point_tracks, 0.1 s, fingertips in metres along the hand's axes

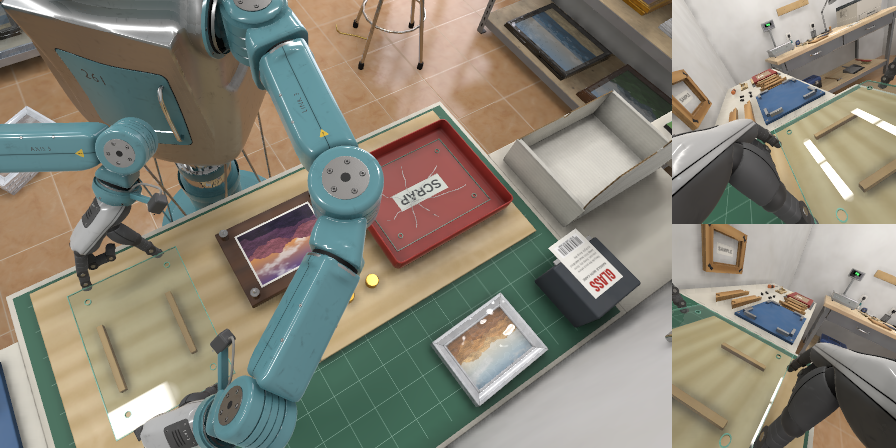R -357 75 708, 11 68 73, -86 44 -28, 72, tips 14 -13 123, 15 106 123, 6 43 75. L -227 271 619, -23 16 96, 86 -44 27, 72, tips 14 12 123, 15 -105 123, 6 -44 74. Base. Camera 768, 6 -45 -89
0: (82.1, 218.3, 0.620)
1: (148.1, 255.1, 0.720)
2: (92.9, 280.8, 0.695)
3 thumb: (0.014, -0.013, 0.123)
4 index: (0.015, 0.106, 0.123)
5 middle: (0.006, 0.043, 0.075)
10: (166.4, 434.9, 0.504)
11: (208.7, 391.5, 0.632)
12: (148.5, 426.4, 0.607)
13 thumb: (0.014, 0.012, 0.123)
14 index: (0.015, -0.105, 0.123)
15 middle: (0.006, -0.044, 0.074)
base: (0.000, 0.000, 0.000)

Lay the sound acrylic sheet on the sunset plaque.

0: (82.0, 218.9, 0.619)
1: (148.8, 255.6, 0.719)
2: (92.2, 281.9, 0.693)
3 thumb: (0.020, -0.014, 0.123)
4 index: (0.017, 0.107, 0.123)
10: (164.7, 433.6, 0.504)
11: (207.9, 389.9, 0.632)
12: (146.4, 425.3, 0.607)
13 thumb: (0.019, 0.014, 0.123)
14 index: (0.017, -0.107, 0.123)
15 middle: (0.006, -0.044, 0.075)
base: (0.000, 0.000, 0.004)
